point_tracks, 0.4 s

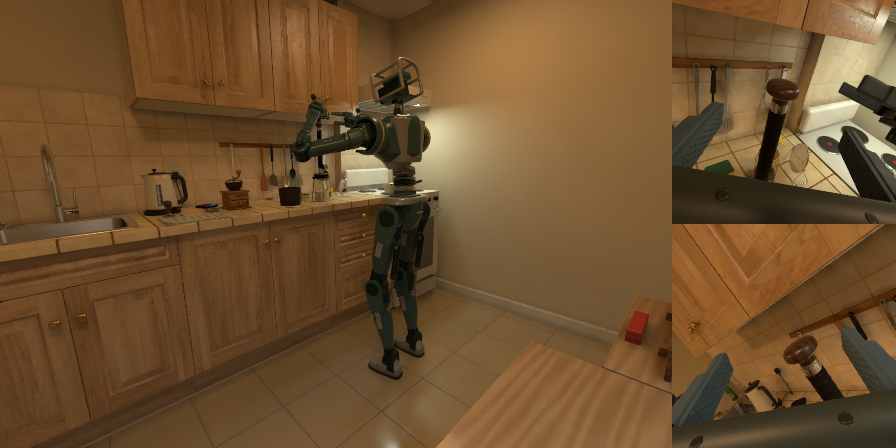R -9 -668 1878, -96 -19 20, 16 17 97, 98. L -106 -627 1761, -3 -11 99, 100 -3 2, 104. Base. Camera 1152, -3 -98 -20
0: (352.0, 119.5, 1.854)
1: (331.9, 112.2, 1.821)
2: (335.1, 121.9, 1.936)
10: (316.4, 111.8, 1.642)
11: (327.6, 116.9, 1.762)
12: (306.7, 117.4, 1.760)
base: (0.000, 0.000, 0.000)

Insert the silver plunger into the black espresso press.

done
